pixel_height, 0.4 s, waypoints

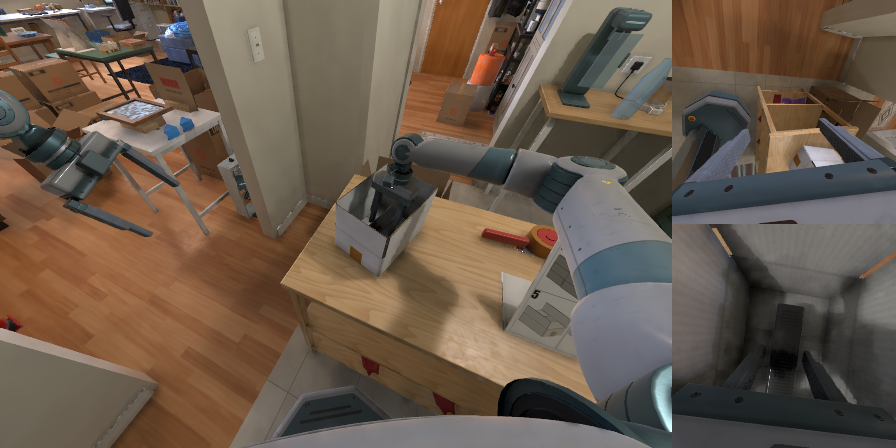R 153 580 516, -14 98 -15, -73 0 69, 69. L -416 384 399, 39 90 18, 13 -24 96, 128. Base. Head -8 48. Camera 643, 0 75 67, 100 0 0

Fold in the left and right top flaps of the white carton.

R383215102500500500500 L158205258500500500500 B500500500 E501500
